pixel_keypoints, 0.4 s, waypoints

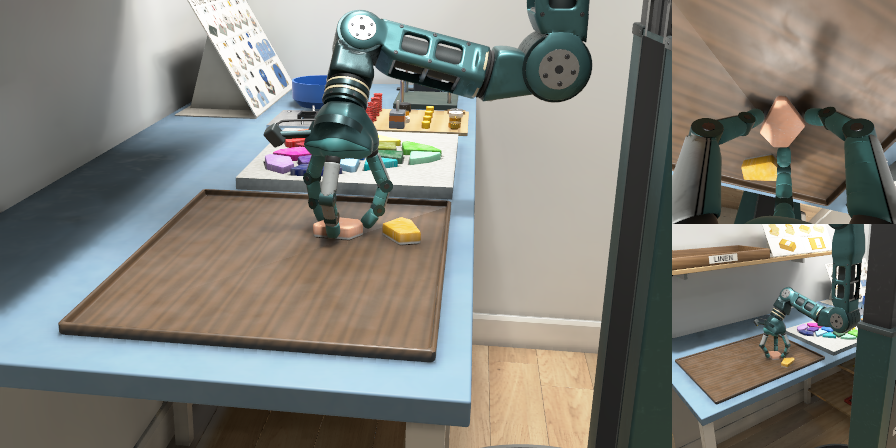R 7 -7 1167, -1 95 32, 30 -30 90, 55, tips 0 -36 153, 32 18 153, -31 18 153. Base. Camera 395, 0 -95 -32

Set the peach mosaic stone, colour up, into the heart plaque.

R506366501499503510510486493t500510499i490494498m511494497
